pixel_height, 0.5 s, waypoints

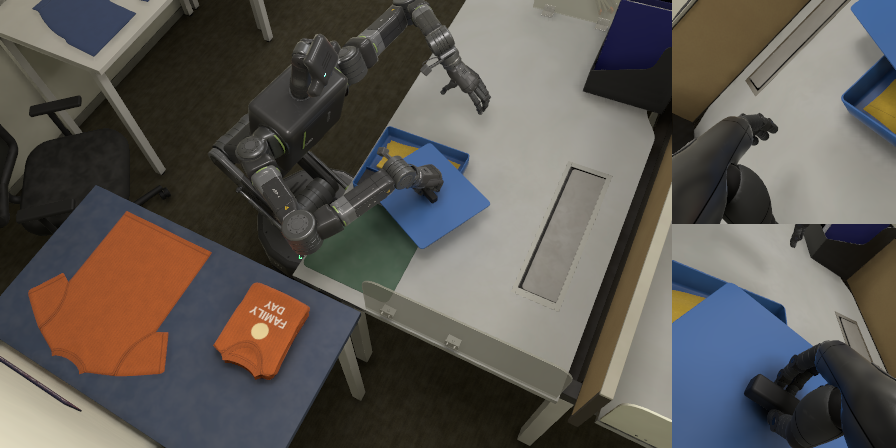R 105 1462 961, 0 100 0, 83 0 55, 16, tips 15 32 123, 24 64 125, 6 64 125, -10 43 56, -22 42 51. L 247 1434 1269, 0 100 0, -77 0 63, 96, tips 15 25 115, 21 -118 116, 4 -119 117, -12 -119 114, -28 -116 93. Base. Camera 1561, -10 86 50, 99 11 0

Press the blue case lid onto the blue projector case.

R412164099500456501485t501515495i499492497m500492497r500500500l500500500 L461101127t500500500i500500500m500500500r500500500l500500500 B500500500
